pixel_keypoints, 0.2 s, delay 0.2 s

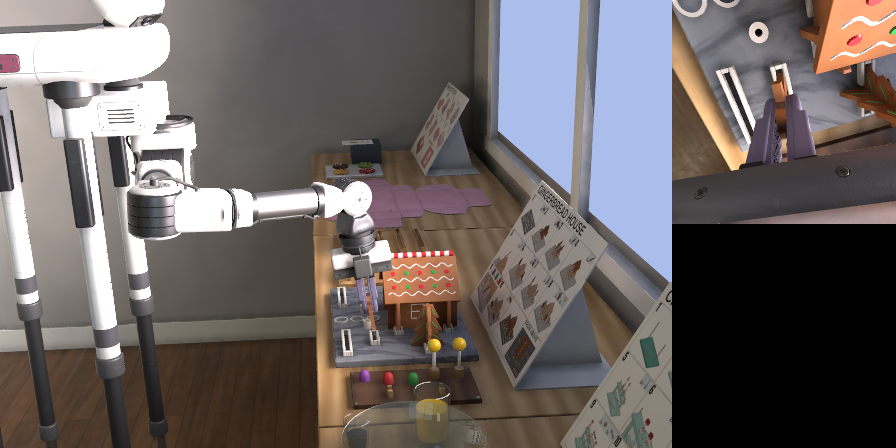R 65 158 1635, 18 94 30, 98 -18 -2, 6. Base. Camera 1529, -4 -95 -30

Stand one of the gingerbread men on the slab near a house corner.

R522544501528630500538627500 B500500500
